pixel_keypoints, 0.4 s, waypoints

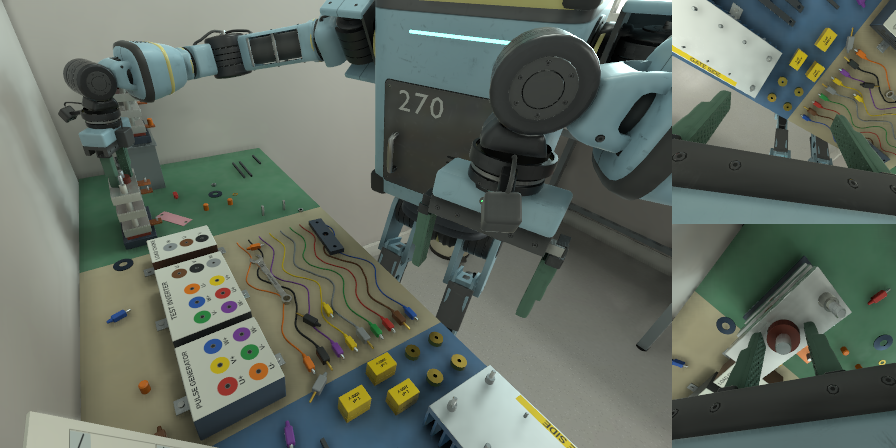R -489 -108 791, -6 82 56, -2 -56 82, 44. L 149 59 388, -4 82 57, -78 -38 50, 110. Base. Camera 529, 4 -82 -56

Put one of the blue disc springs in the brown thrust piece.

R267339486276428487291409487 L665433499 B500500500
